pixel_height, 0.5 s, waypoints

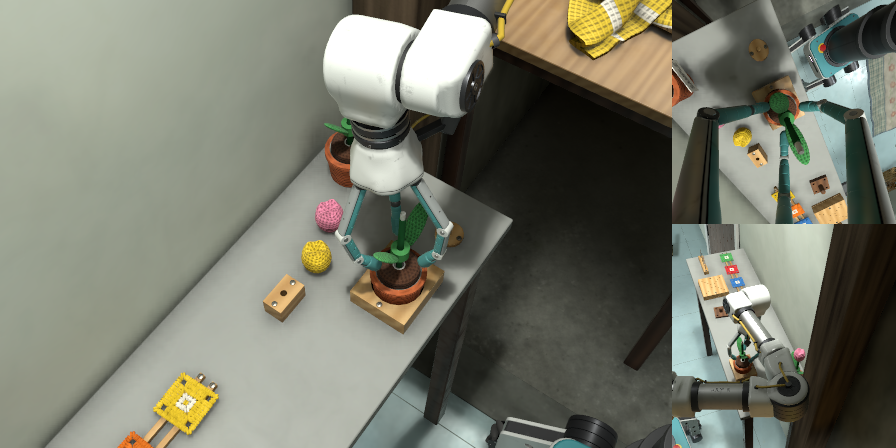R 53 808 492, 12 99 -10, -2 -10 -100, 51, tips 0 -32 199, 28 16 200, -27 16 199. Camera 911, -2 84 55, 100 3 0

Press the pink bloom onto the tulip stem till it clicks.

R387183235504497501502t500499500i501500500m499500500
